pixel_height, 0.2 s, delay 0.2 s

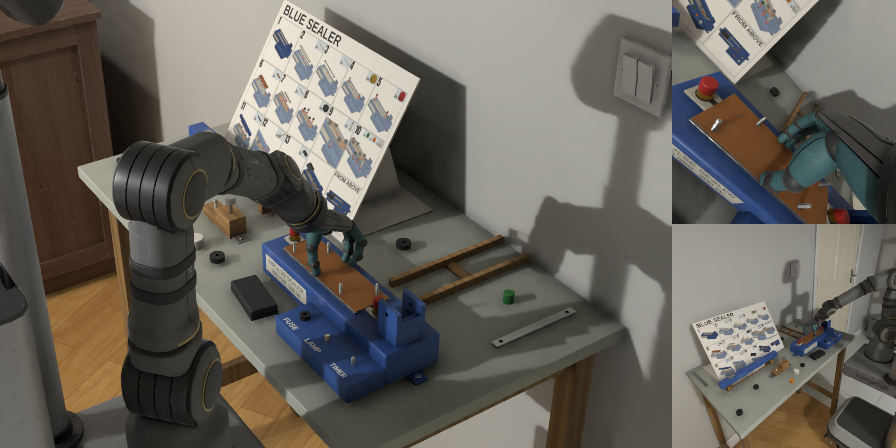R -9 945 1369, -1 100 0, 83 1 55, 43, tips 13 12 104, 18 67 105, 3 69 105. Base. Camera 1018, 0 54 84, 100 0 0

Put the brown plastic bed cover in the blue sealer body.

R331263071500500500501t500497500i500505500m500503500 B500500500
